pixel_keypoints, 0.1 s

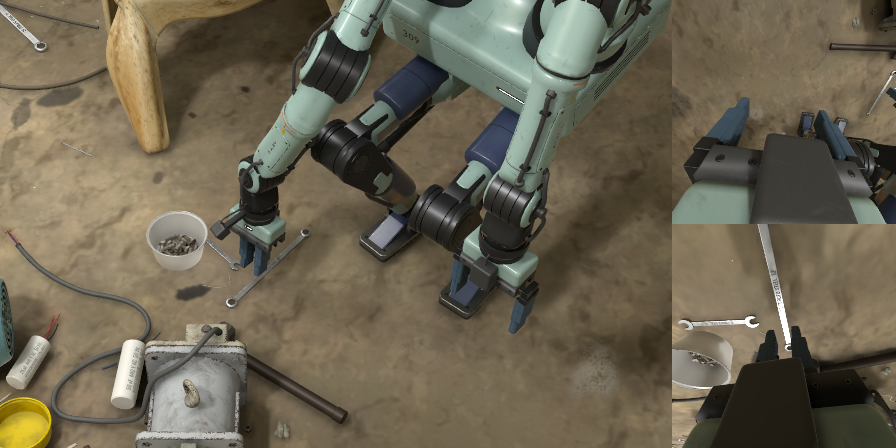R -153 73 2081, -11 73 67, 80 47 -38, 22. L 219 113 1615, -5 66 75, -74 -53 41, 94. Camera 1671, 5 -66 -75

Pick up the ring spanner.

R422498508409561507426577507 L663535500
